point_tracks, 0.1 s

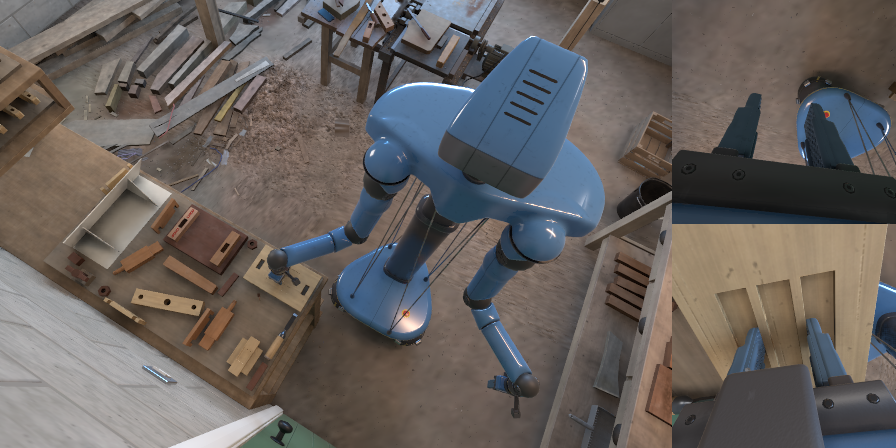R -223 218 1613, -5 39 92, 50 -79 36, 45. L 613 618 1477, -5 40 92, -96 -27 6, 45. Base. Camera 2443, 5 -39 -92
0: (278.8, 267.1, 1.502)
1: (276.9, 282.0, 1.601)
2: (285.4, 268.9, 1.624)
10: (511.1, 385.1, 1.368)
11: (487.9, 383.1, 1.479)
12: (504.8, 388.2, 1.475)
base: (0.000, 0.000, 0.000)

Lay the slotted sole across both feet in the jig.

0: (278.3, 265.4, 1.481)
1: (277.1, 279.5, 1.581)
2: (284.3, 268.4, 1.601)
10: (511.3, 385.0, 1.368)
11: (488.1, 383.0, 1.480)
12: (505.0, 388.1, 1.476)
